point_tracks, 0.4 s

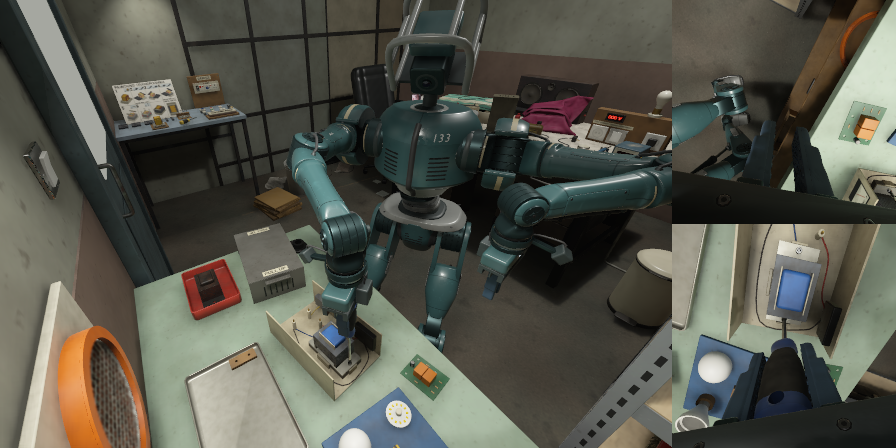R 23 190 603, 5 83 56, 37 -53 76, 32. L 329 139 654, 3 83 56, -72 41 -56, 18. Base. Camera 662, -3 -83 -56
0: (344.7, 275.4, 0.537)
1: (341.9, 331.2, 0.584)
2: (351.1, 310.7, 0.623)
10: (506.8, 244.0, 0.586)
11: (486.8, 293.5, 0.643)
12: (494.6, 284.1, 0.664)
base: (0.000, 0.000, 0.000)

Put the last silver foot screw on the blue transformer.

0: (345.5, 275.9, 0.539)
1: (342.0, 322.3, 0.604)
2: (351.9, 320.1, 0.607)
10: (506.9, 244.0, 0.585)
11: (486.8, 293.6, 0.642)
12: (494.7, 284.2, 0.664)
